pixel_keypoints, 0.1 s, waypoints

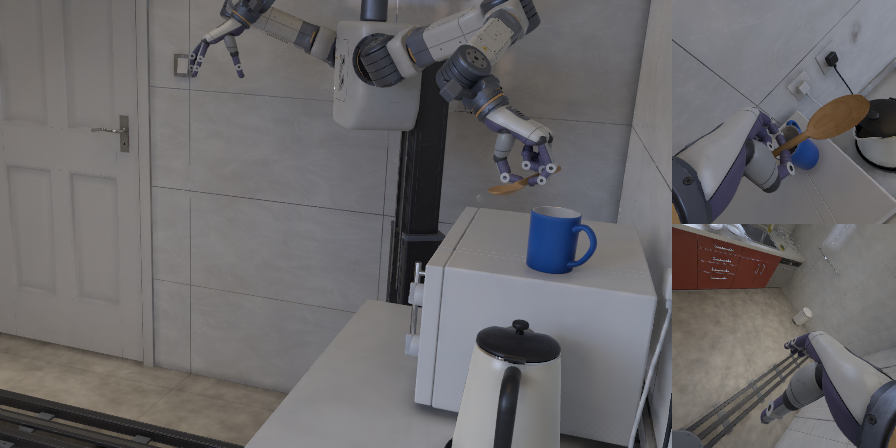R -302 -386 1847, -5 96 26, -98 1 -21, 96, tips 15 -12 123, 21 106 124, 4 106 125, -13 107 122, -28 104 102. L 313 -59 1180, 10 98 17, -84 -1 54, 1, tips 18 -34 106, 19 -56 108, 6 -45 64, -10 -42 58, -22 -41 52. Base. Camera 636, 5 -96 -26

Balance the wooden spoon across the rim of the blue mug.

R382201500 L712347498709457497719458499t500498498i501505497m500500500r500500500l501501500 B500500500
